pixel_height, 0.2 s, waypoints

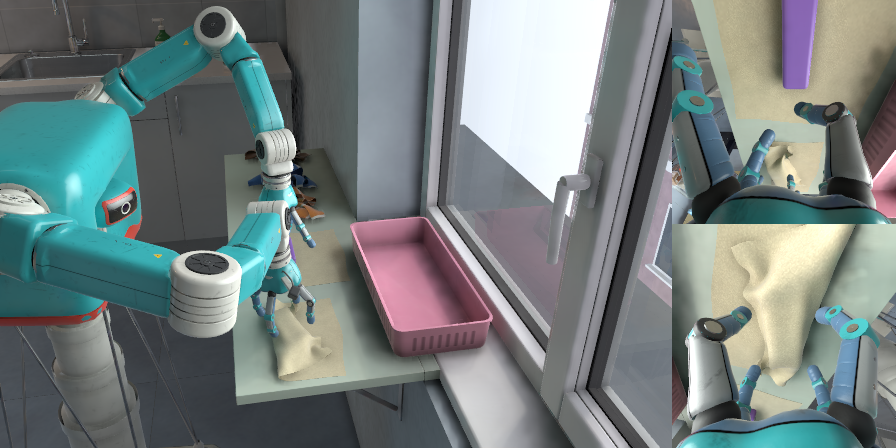R -105 716 978, 9 100 4, -94 8 34, 91, tips 0 -52 124, 51 0 123, 0 52 124, -51 0 123. L -133 670 1212, -1 100 0, 57 1 82, 35, tips 0 24 123, 96 0 109, 0 -24 123, -92 0 112. Base. Camera 768, 0 47 88, 100 1 0

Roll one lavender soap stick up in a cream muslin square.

R285318040500500500501t500501500i500500500m500500500r499500500 L278235098500500500501t500500501i500500501m500500500r496500496 B500500500
